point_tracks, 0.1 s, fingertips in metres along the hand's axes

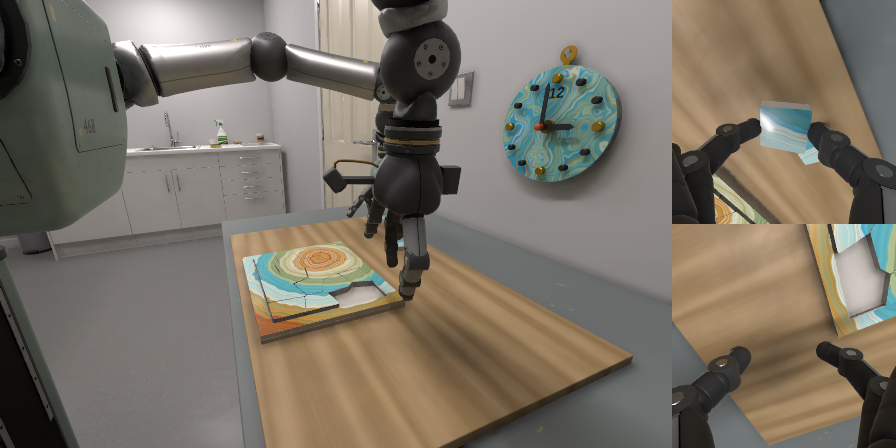R 81 58 387, -1 93 37, -6 -37 93, 54, tips 0 -37 145, 23 99 132, 0 35 147, -23 97 134. L 132 -23 784, 0 95 30, 97 7 -22, 36, tips 0 28 145, 23 -96 135, 0 -26 147, -23 -93 137. Base. Camera 305, -2 -95 -31
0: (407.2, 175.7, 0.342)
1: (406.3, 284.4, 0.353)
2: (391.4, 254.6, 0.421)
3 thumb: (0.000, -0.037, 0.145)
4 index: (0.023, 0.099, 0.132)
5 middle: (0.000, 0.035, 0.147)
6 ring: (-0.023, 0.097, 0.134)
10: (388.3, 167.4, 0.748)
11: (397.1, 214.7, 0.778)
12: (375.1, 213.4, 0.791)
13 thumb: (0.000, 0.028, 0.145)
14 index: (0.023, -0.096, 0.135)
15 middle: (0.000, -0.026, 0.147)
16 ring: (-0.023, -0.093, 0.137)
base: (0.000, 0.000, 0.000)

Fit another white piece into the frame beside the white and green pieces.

0: (434.9, 184.7, 0.291)
1: (432.5, 313.2, 0.297)
2: (416.1, 275.1, 0.367)
3 thumb: (0.000, -0.038, 0.145)
4 index: (0.023, 0.103, 0.129)
5 middle: (0.000, 0.034, 0.147)
6 ring: (-0.023, 0.099, 0.132)
10: (384.9, 169.9, 0.697)
11: (389.9, 220.4, 0.730)
12: (372.6, 219.5, 0.733)
13 thumb: (0.000, 0.024, 0.144)
14 index: (0.023, -0.094, 0.137)
15 middle: (0.000, -0.020, 0.145)
16 ring: (-0.023, -0.092, 0.138)
